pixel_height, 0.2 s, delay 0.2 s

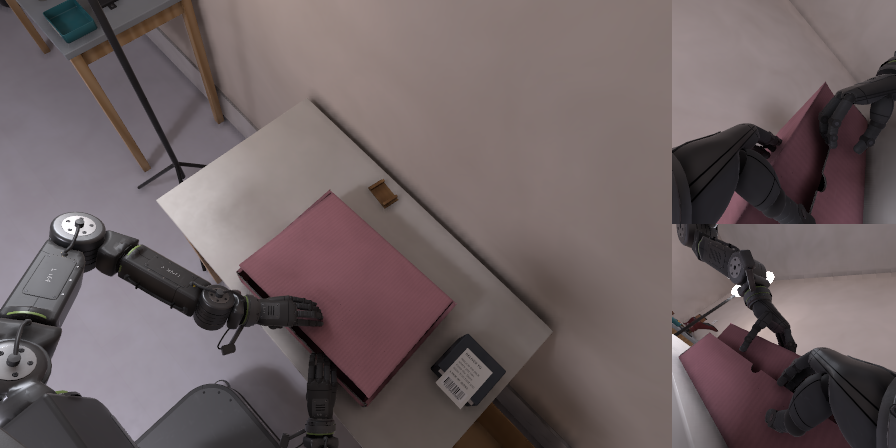R 15 1064 116, -1 51 86, -1 -86 51, 30, tips 12 18 104, 17 61 106, 3 61 106, -10 61 102, -21 60 91. L -24 1015 196, 44 90 1, -90 44 -2, 81, tips 12 8 104, 17 -92 103, 3 -92 104, -11 -88 102, -23 -85 87. Base. Camera 1140, 5 92 40, 100 -6 0

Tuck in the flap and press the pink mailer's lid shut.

R320381090500511500495t500500500i500497499m501494498r500499500l496504501 L296327090500499502498t500500500i501509502m501506501r500500500l500501501 B500500500
